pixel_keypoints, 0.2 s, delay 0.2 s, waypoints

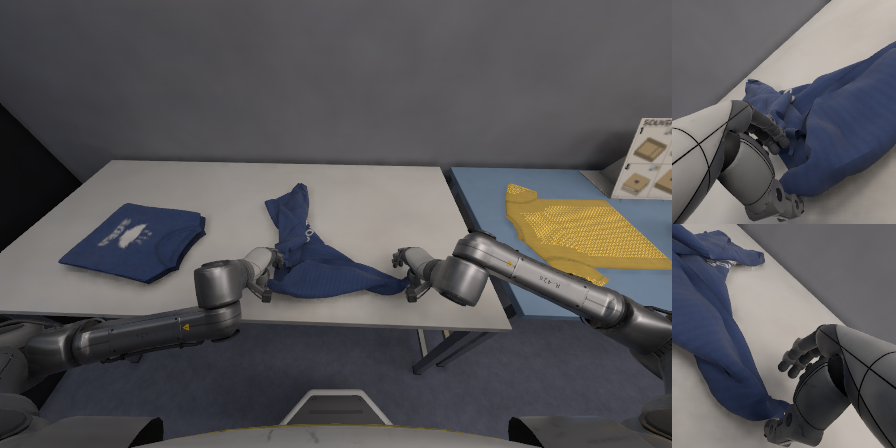R 194 149 669, -2 59 80, -21 -79 58, 62, tips 12 12 134, 25 89 135, 7 90 135, -11 90 131. L -182 150 666, 1 60 80, -21 78 -58, 61, tips 12 -12 134, 25 -90 136, 6 -89 135, -11 -90 131. Base. Head 0 48. Camera 643, 0 -67 -75

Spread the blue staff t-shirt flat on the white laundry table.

R578546502572598496561555505t500500500i499501500m500501500r500501501 L425546499430599496441556503t500500500i500500500m500500500r500500500 B499500500 E500498
